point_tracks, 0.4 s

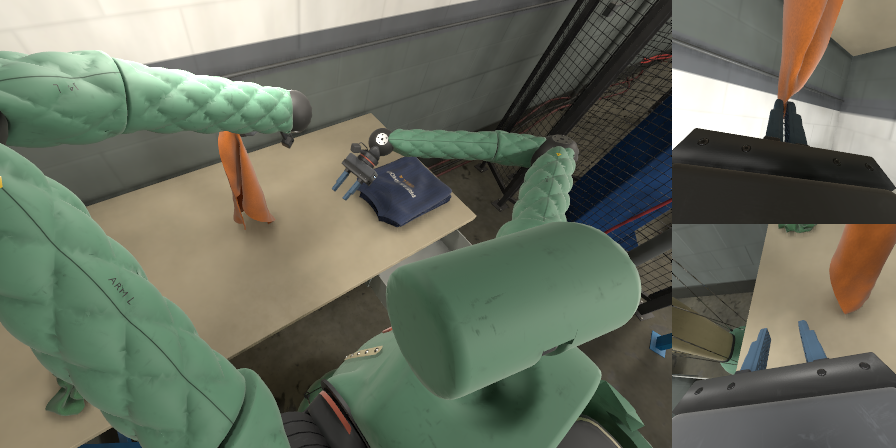R 16 -105 1014, -64 76 11, -69 -63 35, 40. L -260 -268 773, -80 -15 59, -51 68 -52, 4. Base. Camera 1828, 9 -56 -82
0: (363.4, 162.6, 1.001)
1: (346.3, 196.5, 1.003)
2: (333.6, 185.8, 1.025)
10: (263.3, 113.9, 0.703)
11: (228.5, 119.2, 0.767)
12: (235.1, 114.4, 0.780)
base: (0.000, 0.000, 0.000)

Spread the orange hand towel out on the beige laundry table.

0: (363.4, 162.5, 1.001)
1: (346.3, 196.5, 1.003)
2: (333.6, 185.7, 1.025)
10: (259.9, 113.9, 0.690)
11: (227.9, 117.1, 0.760)
12: (233.9, 113.4, 0.770)
